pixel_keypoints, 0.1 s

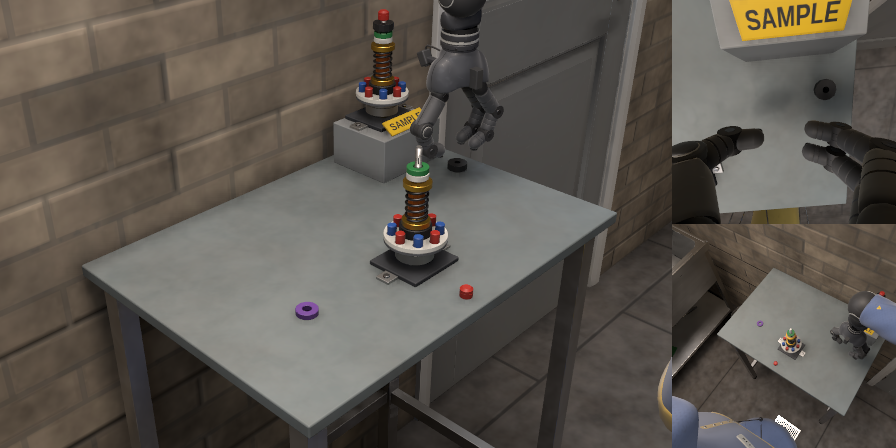R 196 -125 1430, 2 87 50, 81 -31 50, 46, tips 0 -35 159, 15 33 160, -15 33 161. Camera 686, -1 -87 -50

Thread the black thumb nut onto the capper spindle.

R622285534608394528629373538t500500500i500499500m500499500
